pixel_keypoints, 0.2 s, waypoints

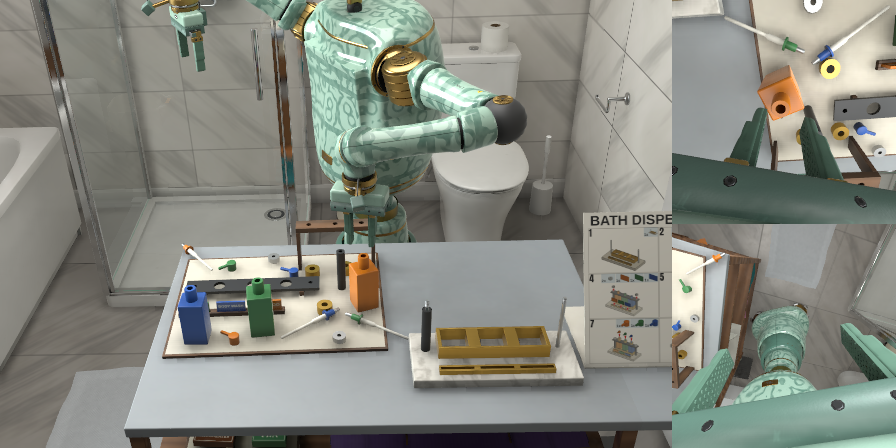R -348 -400 1830, 4 85 53, -47 -45 76, 110. L 52 30 1565, 4 85 52, -96 -12 27, 35. Base. Camera 1032, -3 -85 -53

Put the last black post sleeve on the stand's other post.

R349179500 L508438524498508524523515522 B500500500
